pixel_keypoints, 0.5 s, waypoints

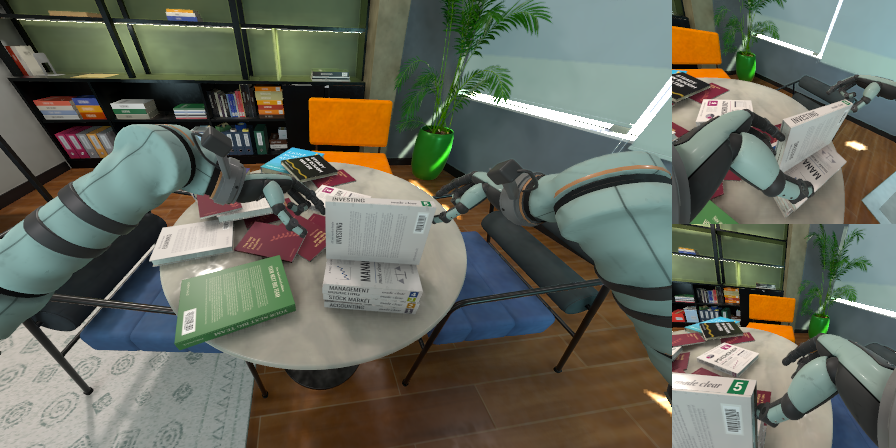R 180 -33 408, -59 35 73, 38 -67 64, 39, tips 13 4 104, 13 76 106, 5 37 63. L -38 -8 368, 72 69 7, -36 45 -81, 41, tips 13 -3 104, 13 -76 105, 5 -37 62. Base. Head -4 15. Camera 1159, 3 -79 -62

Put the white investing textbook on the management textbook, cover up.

R664399594590467574596437575t521496498m500500500 L432394584474482577491459575t501500500i505495500m500500500 B500500500 E501500
